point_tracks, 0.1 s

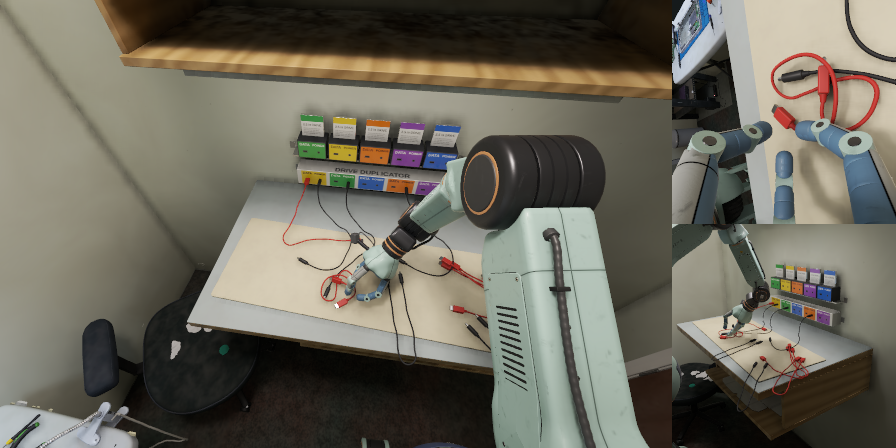R 49 177 741, -58 73 36, 65 14 75, 27, tips 0 -21 147, 19 10 147, -18 11 146. Base. Head 8 50. Camera 1555, 0 -64 -76
0: (382.2, 258.6, 0.698)
1: (348.1, 289.7, 0.724)
2: (358.6, 289.1, 0.759)
3: (0.000, -0.021, 0.147)
4: (0.019, 0.010, 0.147)
5: (-0.018, 0.011, 0.146)
base: (0.000, 0.000, 0.000)
head: (0.141, 0.871)

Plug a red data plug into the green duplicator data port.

0: (378.8, 263.9, 0.707)
1: (342.5, 293.3, 0.723)
2: (352.2, 293.9, 0.760)
5: (-0.019, 0.011, 0.146)
